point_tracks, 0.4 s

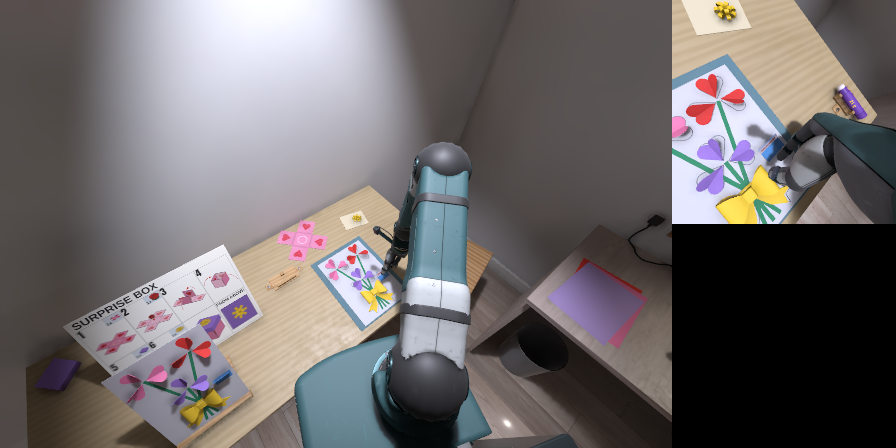R 181 170 1019, -42 83 36, 56 -7 82, 4, tips 15 34 124, 15 63 126, 7 44 74. Base. Camera 962, 0 -63 -78
0: (400.9, 243.0, 0.975)
1: (382.9, 270.0, 1.009)
2: (385.7, 268.6, 1.029)
3: (0.015, 0.034, 0.124)
4: (0.015, 0.063, 0.126)
5: (0.007, 0.044, 0.074)
base: (0.000, 0.000, 0.000)

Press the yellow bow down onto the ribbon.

0: (385.2, 241.2, 0.980)
1: (382.7, 274.0, 0.998)
2: (382.0, 271.3, 1.021)
4: (0.016, 0.060, 0.126)
